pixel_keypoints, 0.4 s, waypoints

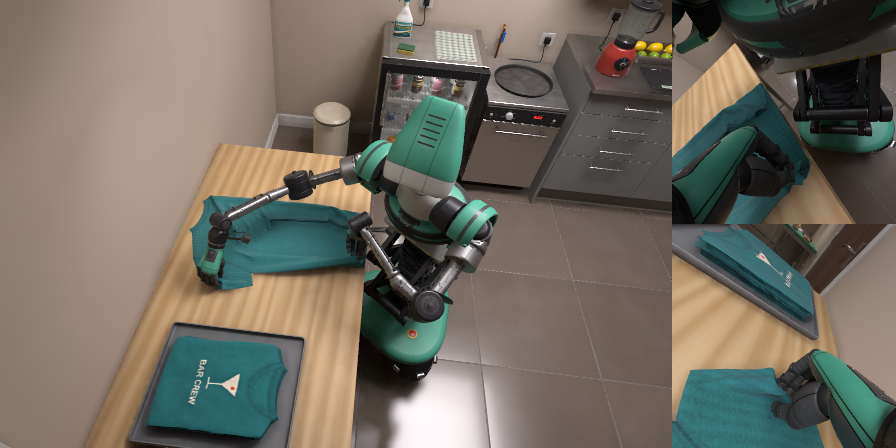R -417 199 1593, -5 66 75, -31 70 -64, 11, tips 15 32 125, 21 60 126, 4 55 126, -12 55 122, -28 60 109. L 87 113 1619, -8 86 51, -12 50 -86, 0, tips 15 -40 125, 21 -54 127, 5 -53 125, -13 -48 122, -27 -49 109. Base. Camera 1364, 5 -66 -75

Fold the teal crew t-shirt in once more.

R377552502384579500381585504t500509499i500491499m500492500r500492500l500490500 L527503500t505461479i498525488m500511494r500500500l500500500 B500500500
